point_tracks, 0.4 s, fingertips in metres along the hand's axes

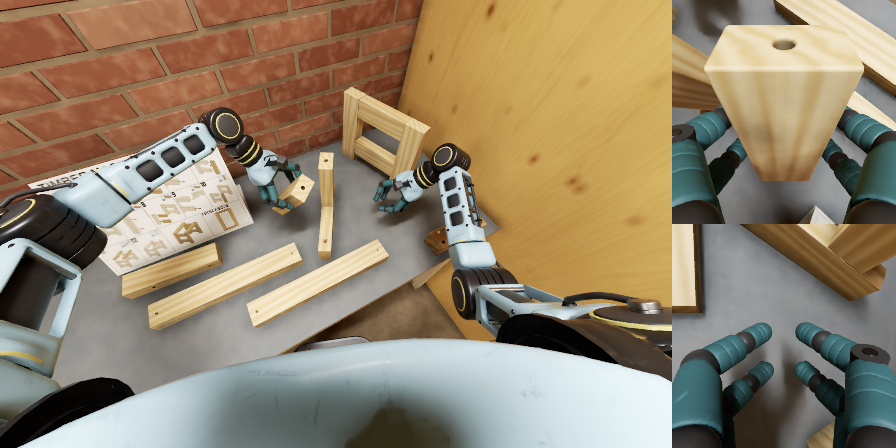R 146 -68 716, -58 37 73, -39 -91 15, 18, tips 19 -17 131, 19 17 131, -19 17 131, -19 -17 131. L -118 -80 617, 50 50 71, -38 86 -34, 56, tips 18 37 130, 19 -36 131, -19 -36 131, -19 37 131. Base. Camera 1449, 0 -51 -86
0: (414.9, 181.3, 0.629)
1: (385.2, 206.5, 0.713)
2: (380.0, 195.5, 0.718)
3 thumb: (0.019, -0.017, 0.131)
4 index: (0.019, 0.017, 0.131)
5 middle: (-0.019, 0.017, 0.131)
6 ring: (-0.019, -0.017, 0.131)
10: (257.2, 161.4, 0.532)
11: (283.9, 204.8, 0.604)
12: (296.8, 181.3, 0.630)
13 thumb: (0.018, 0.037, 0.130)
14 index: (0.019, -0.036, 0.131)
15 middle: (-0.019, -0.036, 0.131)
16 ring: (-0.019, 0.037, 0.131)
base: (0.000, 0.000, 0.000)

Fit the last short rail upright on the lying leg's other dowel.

0: (414.9, 181.3, 0.628)
1: (385.2, 206.5, 0.712)
2: (379.9, 195.5, 0.718)
3 thumb: (0.018, -0.017, 0.131)
10: (258.9, 176.1, 0.511)
11: (300.2, 212.1, 0.563)
12: (306.2, 190.9, 0.588)
13 thumb: (0.018, 0.015, 0.126)
14 index: (0.019, -0.001, 0.121)
15 middle: (-0.019, 0.000, 0.120)
16 ring: (-0.019, 0.000, 0.120)
